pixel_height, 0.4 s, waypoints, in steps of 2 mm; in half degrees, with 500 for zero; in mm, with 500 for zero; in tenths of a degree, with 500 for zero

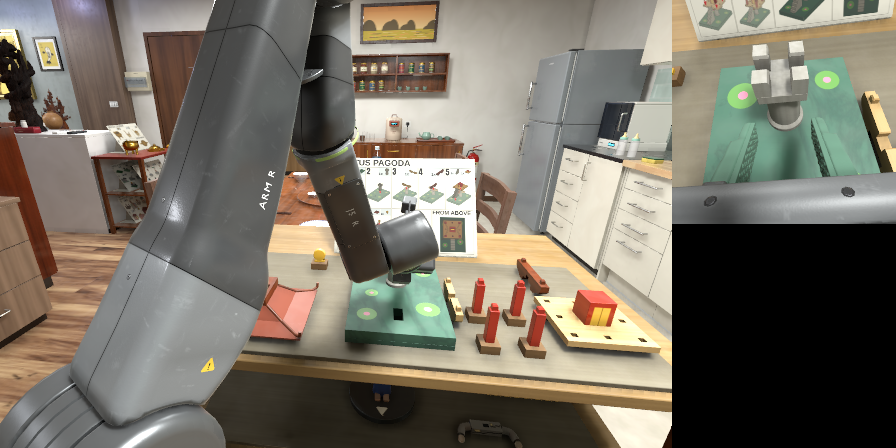R 129 327 637, 11 59 80, 99 0 -14, 47. Base. Camera 1299, 0 34 94, 100 0 0

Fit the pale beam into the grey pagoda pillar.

R403261499490524511523 B500500500
